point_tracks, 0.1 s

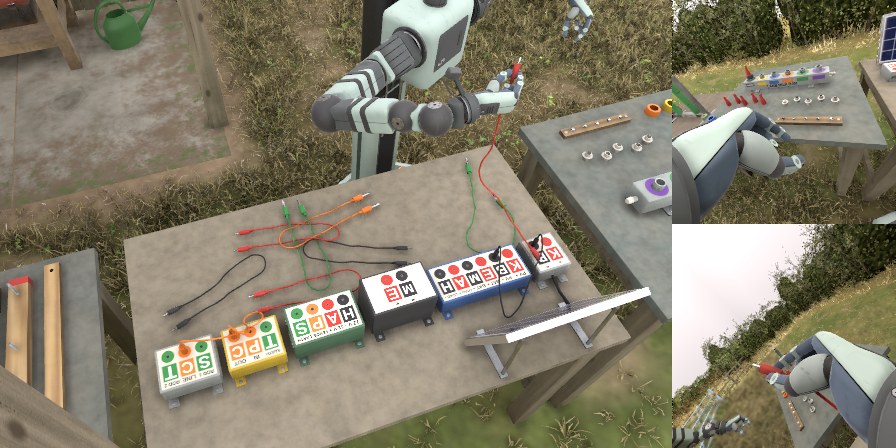R 378 -316 1101, 50 -76 41, 86 41 -30, 2, tips 13 29 104, 13 49 106, 6 38 53, -9 36 47. L 748 -599 1644, -31 85 42, -82 -47 33, 14, tips 13 -20 104, 13 -58 105, 6 -37 62, -9 -34 55. Base. Camera 1238, 0 -58 -81
0: (491.2, 112.3, 1.052)
1: (507.7, 72.9, 1.105)
2: (517.5, 76.2, 1.098)
3: (0.013, 0.029, 0.104)
4: (0.013, 0.049, 0.106)
5: (0.006, 0.038, 0.053)
6: (-0.009, 0.036, 0.047)
10: (590.6, -4.8, 1.593)
11: (565.6, 32.5, 1.650)
12: (576.1, 36.3, 1.638)
13: (0.013, -0.020, 0.104)
14: (0.013, -0.058, 0.105)
15: (0.006, -0.037, 0.062)
16: (-0.009, -0.034, 0.055)
base: (0.000, 0.000, 0.000)

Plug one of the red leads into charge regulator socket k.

0: (493.6, 93.3, 1.020)
1: (516.3, 52.0, 1.062)
2: (525.5, 55.5, 1.056)
3: (0.015, 0.041, 0.100)
4: (0.015, 0.036, 0.101)
10: (590.6, -4.8, 1.593)
11: (565.7, 32.6, 1.650)
12: (576.1, 36.3, 1.638)
13: (0.013, -0.021, 0.104)
15: (0.005, -0.037, 0.062)
